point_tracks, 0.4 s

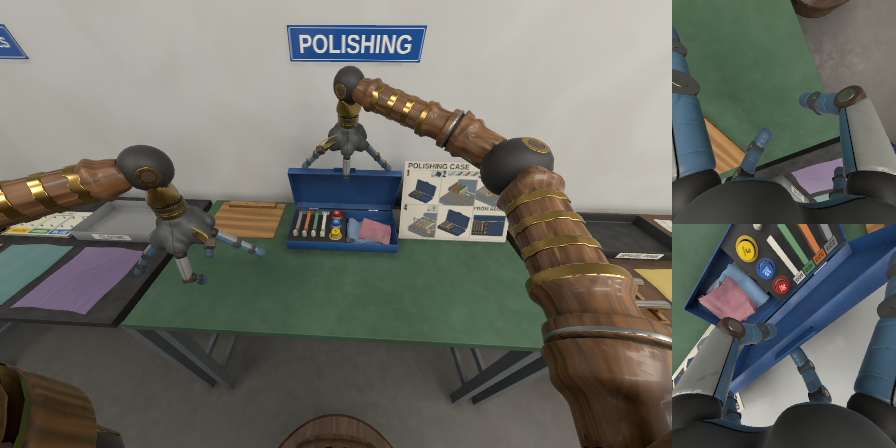R 36 -189 798, 1 57 82, 4 -82 57, 36, tips 0 -28 179, 146 0 157, 0 27 179, -146 0 158. L -349 110 597, -1 75 66, 22 64 -73, 66, tips 0 42 179, 146 0 157, 0 -43 178, -146 0 157. Base. Camera 1499, 0 -75 -66
0: (346.3, 140.4, 0.699)
1: (345.0, 175.3, 0.782)
2: (345.3, 164.6, 0.814)
3: (0.000, -0.028, 0.179)
4: (0.146, 0.000, 0.157)
5: (0.000, 0.027, 0.179)
6: (-0.146, 0.000, 0.158)
10: (184.6, 231.5, 0.518)
11: (200.5, 277.5, 0.565)
12: (207.4, 252.4, 0.628)
13: (0.000, 0.042, 0.179)
14: (0.146, 0.000, 0.157)
15: (0.000, -0.043, 0.178)
16: (-0.146, 0.000, 0.157)
base: (0.000, 0.000, 0.000)

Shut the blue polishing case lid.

0: (346.1, 145.6, 0.685)
1: (344.9, 179.2, 0.774)
2: (345.2, 167.4, 0.803)
5: (0.000, 0.028, 0.179)
6: (-0.145, 0.000, 0.158)
10: (184.6, 231.6, 0.518)
11: (200.5, 277.6, 0.565)
12: (207.4, 252.4, 0.628)
13: (0.000, 0.043, 0.179)
14: (0.145, 0.000, 0.158)
16: (-0.145, 0.000, 0.158)
